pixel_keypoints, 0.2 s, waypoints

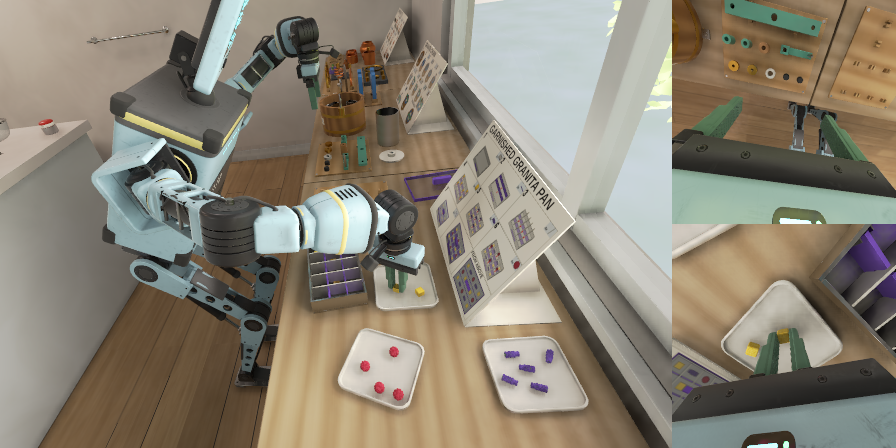R 141 139 835, 13 78 61, -84 -24 48, 16. L -68 -426 1235, 14 78 60, -4 61 -79, 110. Base. Camera 659, -13 -79 -60

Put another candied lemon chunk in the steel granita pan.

R557515476564578480553573476 B500500500
